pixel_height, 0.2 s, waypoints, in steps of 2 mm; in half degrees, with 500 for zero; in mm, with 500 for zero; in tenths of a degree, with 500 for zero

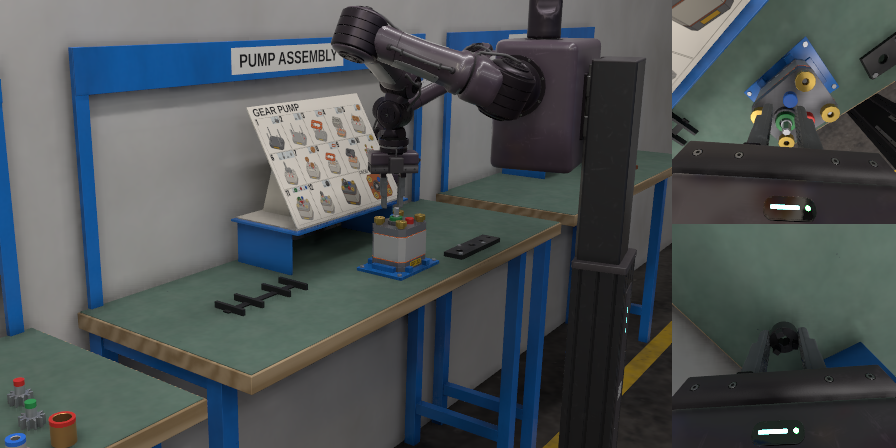R 141 554 2227, 0 100 0, 40 0 -92, 33. L 133 440 1863, 0 100 0, 99 0 13, 26. Base. Camera 1444, 0 26 97, 100 -1 0

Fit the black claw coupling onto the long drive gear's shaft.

R398205457500497500488 L380195513500500500500 B500500500
